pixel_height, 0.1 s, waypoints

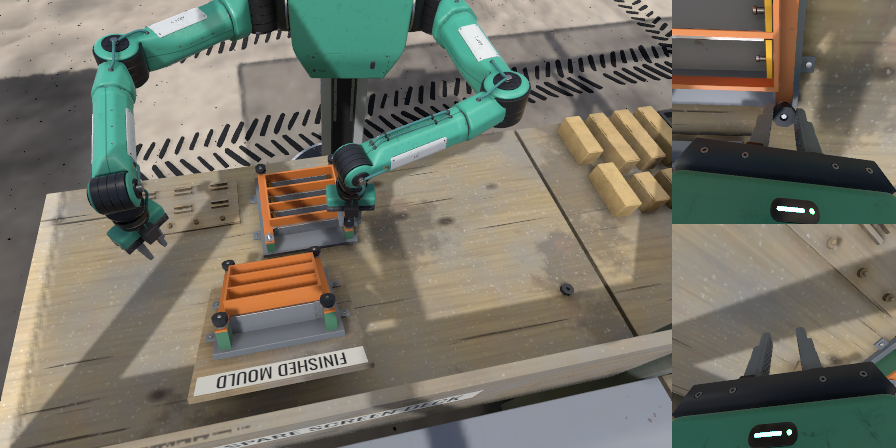R -404 836 465, 0 100 0, 56 0 83, 31. L 45 870 566, 0 100 -1, 100 0 5, 27. Base. Camera 953, 1 84 54, 100 -1 0

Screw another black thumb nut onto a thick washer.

R154247116500500501500 L348220081501575499473 B500500500
